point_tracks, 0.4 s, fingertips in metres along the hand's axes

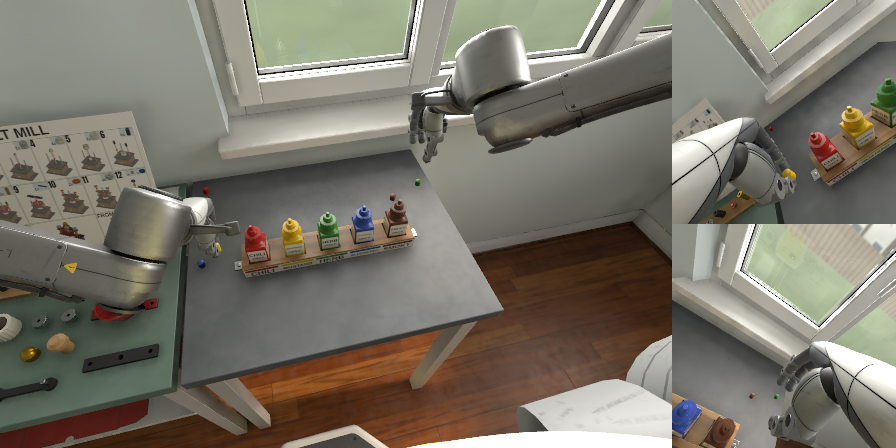R 168 -151 642, 0 63 78, -11 -77 62, 41, tips 14 22 134, 26 79 135, 7 80 135, -11 43 71. L -229 41 620, 0 63 78, 23 76 -61, 2, tips 17 -38 134, 17 -64 135, 7 -49 68, -11 -46 60. Base. Head -13 51. Camera 658, 0 -63 -78
0: (435.9, 86.6, 0.548)
1: (425.6, 155.3, 0.623)
2: (417.0, 135.5, 0.661)
3 thumb: (0.014, 0.022, 0.134)
4 index: (0.026, 0.079, 0.135)
5 middle: (0.007, 0.080, 0.135)
6 ring: (-0.011, 0.043, 0.071)
10: (191.5, 201.3, 0.526)
11: (213.1, 249.3, 0.613)
12: (213.1, 240.2, 0.626)
13 thumb: (0.017, -0.038, 0.134)
14 index: (0.017, -0.064, 0.135)
15 middle: (0.007, -0.049, 0.068)
16 ring: (-0.011, -0.046, 0.060)
base: (0.000, 0.000, 0.000)
head: (-0.229, 0.890)

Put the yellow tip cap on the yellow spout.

0: (436.1, 86.9, 0.549)
1: (425.8, 155.6, 0.623)
2: (417.1, 135.8, 0.662)
5 middle: (0.007, 0.079, 0.135)
10: (249.7, 173.2, 0.546)
11: (262.5, 223.4, 0.633)
12: (261.5, 215.4, 0.646)
13 thumb: (0.017, -0.052, 0.130)
14 index: (0.019, -0.050, 0.130)
16 ring: (-0.011, -0.046, 0.061)
